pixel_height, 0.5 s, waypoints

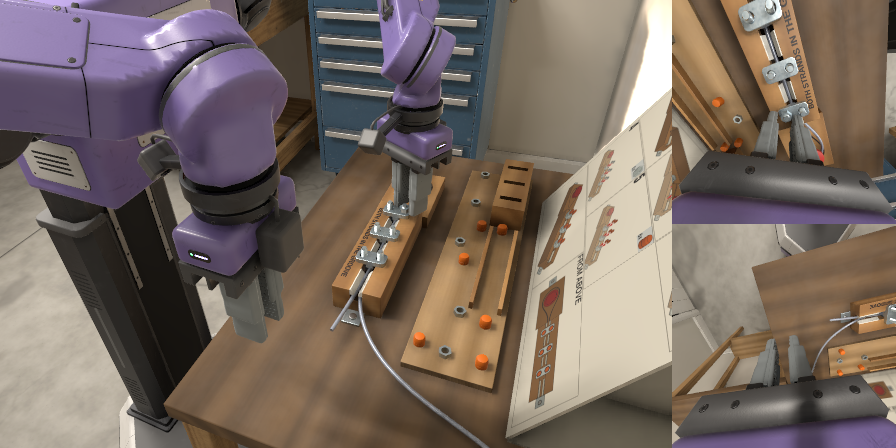R -85 329 307, 0 100 0, 43 0 90, 18. L 85 413 596, 0 100 0, -61 0 79, 20. Base. Camera 472, -3 60 80, 100 5 0

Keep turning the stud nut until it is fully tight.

R258314143 L411201058500546500480 B500500500
